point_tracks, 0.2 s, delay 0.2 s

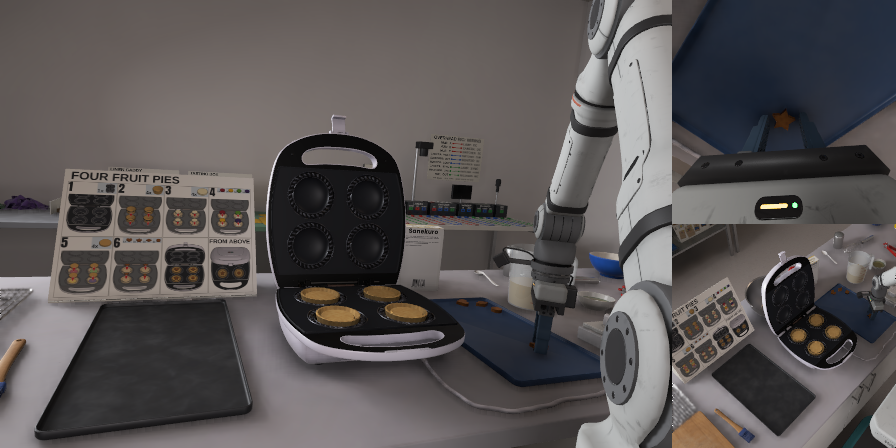R 380 219 804, -7 99 15, 36 -12 92, 41. Base. Camera 327, 7 -99 -15
0: (548.7, 278.4, 0.785)
1: (540.4, 346.9, 0.775)
2: (537.9, 334.8, 0.832)
base: (0.000, 0.000, 0.000)

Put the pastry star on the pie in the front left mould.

0: (549.0, 278.7, 0.785)
1: (540.4, 346.5, 0.778)
2: (538.3, 335.6, 0.829)
